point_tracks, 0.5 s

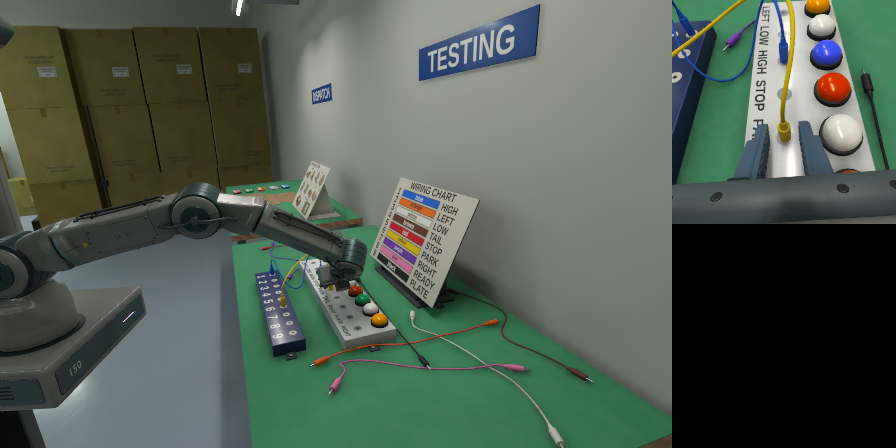R -13 172 1054, -22 42 88, 94 -16 31, 28. Base. Camera 514, -6 -96 -28
0: (340.1, 269.3, 0.948)
1: (322.8, 283.9, 1.046)
2: (338.2, 280.5, 1.061)
base: (0.000, 0.000, 0.000)

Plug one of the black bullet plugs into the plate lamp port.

0: (341.7, 266.4, 0.932)
1: (323.9, 281.3, 1.030)
2: (339.5, 278.0, 1.045)
